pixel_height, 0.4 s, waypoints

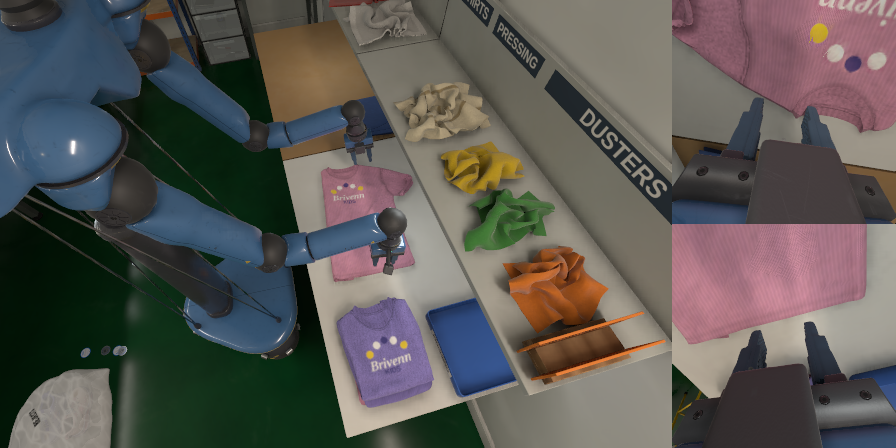R 120 921 417, 0 100 0, 99 0 11, 45. L 70 911 826, 17 98 4, -98 17 -9, 45. Base. Camera 1002, -3 86 51, 100 3 0

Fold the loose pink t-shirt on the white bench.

R388262016500496501500 L363169016496495519500 B500500500
